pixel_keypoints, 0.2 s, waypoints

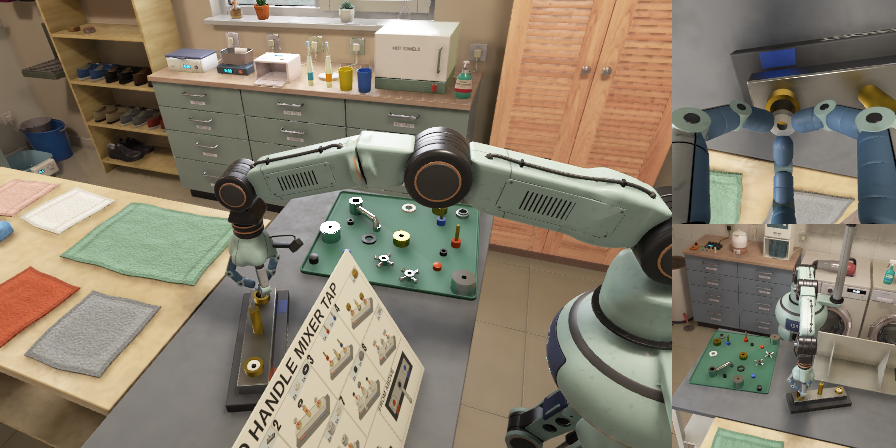R -163 134 938, 4 82 58, -56 50 -66, 17, tips 0 -18 132, 15 7 132, -14 7 132. Base. Camera 738, -5 -81 -59

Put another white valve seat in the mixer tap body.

R414540507428596507421606518t500506496i493496495m506495495 B500500500
